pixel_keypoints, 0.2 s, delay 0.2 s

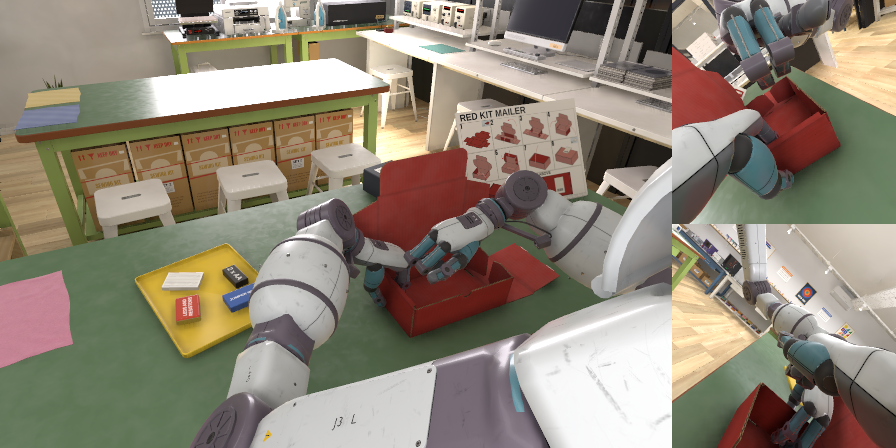R 172 109 902, -50 77 39, -76 -17 -63, 0, tips 74 122 97, 32 65 95, 7 65 99. L 111 159 995, 7 81 58, -90 30 -31, 6, tips 22 -44 152, 29 -69 153, 6 -70 153. Base. Camera 685, -1 -85 -53

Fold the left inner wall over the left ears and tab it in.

R608538507575606506569605506t497500500i500499496m500499496 L550546502546612502553608500t500497499i500503499m500504499 B500500500
